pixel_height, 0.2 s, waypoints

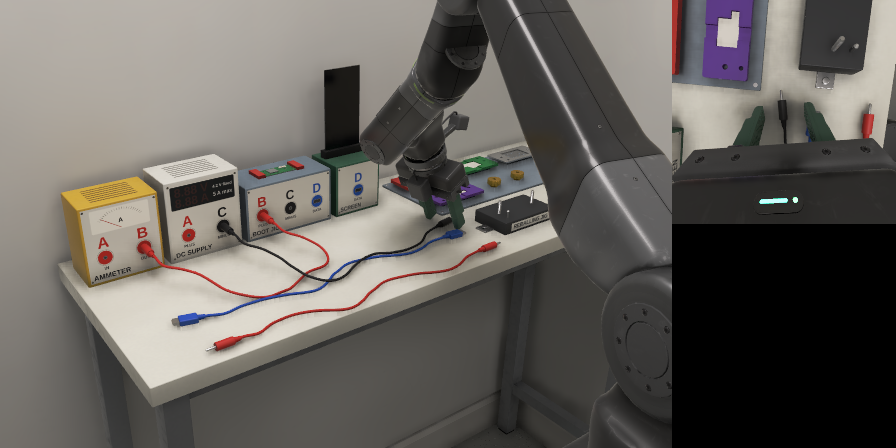R 185 514 1155, 31 90 30, 71 -1 -71, 50. Camera 535, 0 42 91, 100 0 0

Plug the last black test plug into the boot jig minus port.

R443213024500500500499
